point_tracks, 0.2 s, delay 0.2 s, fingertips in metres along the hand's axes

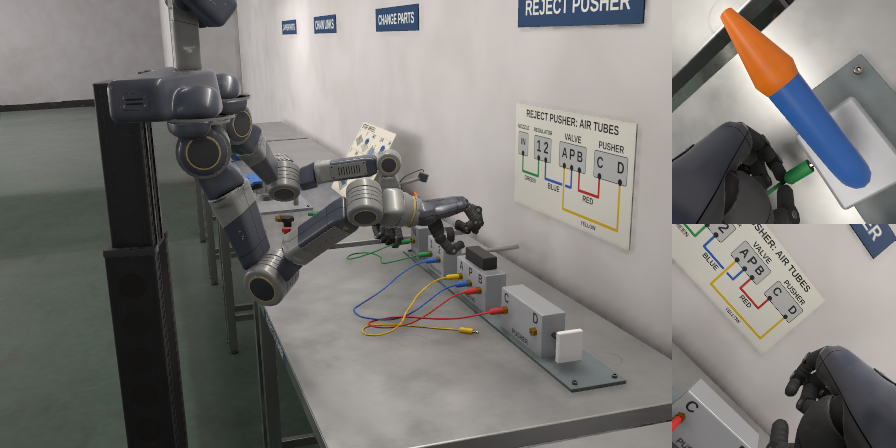R 261 34 1419, 65 73 22, 71 -68 17, 14, tips 17 26 106, 17 67 107, 6 44 75, -10 40 66, -22 39 59. L 171 65 2048, 17 93 -34, 20 -37 -91, 0, tips 17 -37 106, 19 -56 108, 6 -43 74, -10 -41 66, -22 -39 59. Base. Camera 631, -4 -97 -25
0: (432.5, 194.7, 1.393)
1: (464.9, 247.0, 1.416)
2: (477.0, 234.8, 1.422)
3 thumb: (0.017, 0.026, 0.106)
4 index: (0.017, 0.067, 0.107)
5 middle: (0.006, 0.044, 0.075)
6 ring: (-0.010, 0.040, 0.066)
7 little: (-0.022, 0.039, 0.059)
10: (388.3, 206.7, 2.088)
11: (397.7, 245.2, 2.039)
12: (395.6, 247.7, 2.057)
13 thumb: (0.017, -0.037, 0.106)
14 index: (0.019, -0.056, 0.108)
15 middle: (0.006, -0.043, 0.074)
16 ring: (-0.010, -0.041, 0.066)
17 little: (-0.022, -0.039, 0.059)
base: (0.000, 0.000, 0.000)

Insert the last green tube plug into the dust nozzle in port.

4 index: (0.017, 0.068, 0.107)
7 little: (-0.021, 0.039, 0.060)
10: (388.7, 206.5, 2.089)
11: (398.3, 245.0, 2.039)
12: (396.2, 247.4, 2.057)
13 thumb: (0.017, -0.041, 0.107)
14 index: (0.019, -0.049, 0.107)
